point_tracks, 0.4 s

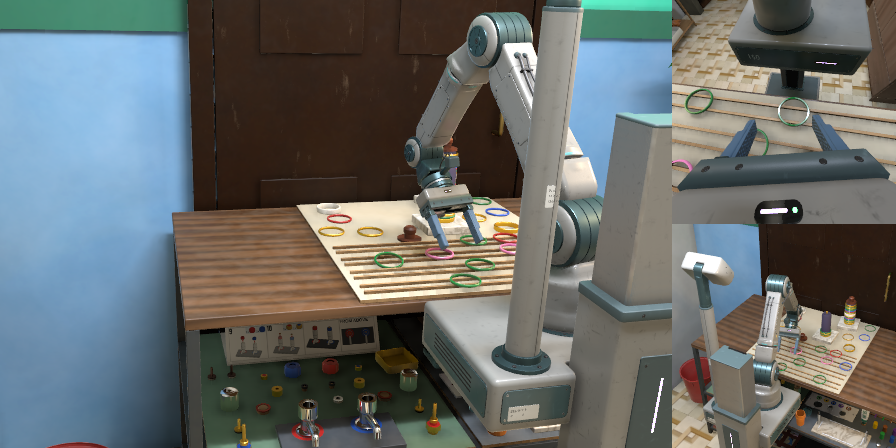R 265 34 1568, 31 88 -37, -89 12 -45, 80. Base. Camera 599, 3 -95 -31
0: (439.4, 190.3, 1.612)
1: (478.4, 235.9, 1.591)
2: (440.3, 242.2, 1.546)
base: (0.000, 0.000, 0.000)

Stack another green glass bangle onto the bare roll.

0: (450.8, 203.8, 1.573)
1: (487.9, 252.7, 1.540)
2: (445.2, 257.1, 1.508)
